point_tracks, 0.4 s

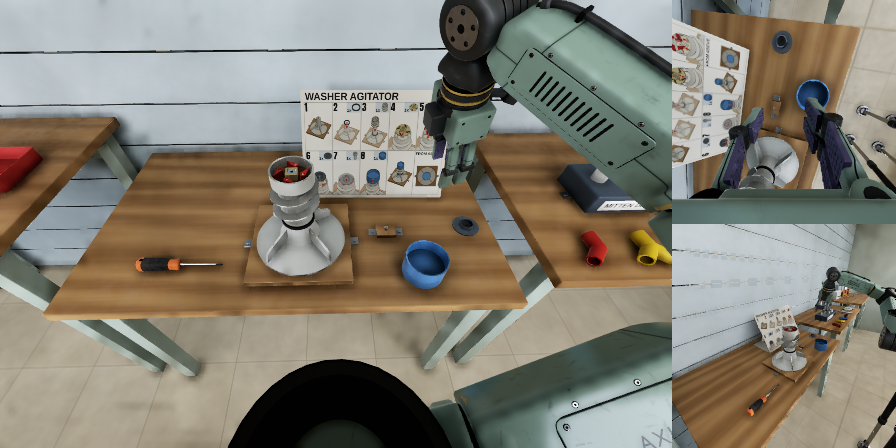R 195 -108 508, 17 45 88, 21 86 -47, 52. Base. Head 2 49. Camera 609, 0 -66 -75
0: (458.9, 109.1, 0.403)
1: (436.7, 148.0, 0.525)
2: (452.5, 178.5, 0.491)
base: (0.000, 0.000, 0.000)
head: (0.032, 0.850)

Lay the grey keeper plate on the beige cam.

0: (481.7, 157.5, 0.486)
1: (456.3, 173.9, 0.610)
2: (487.0, 192.4, 0.583)
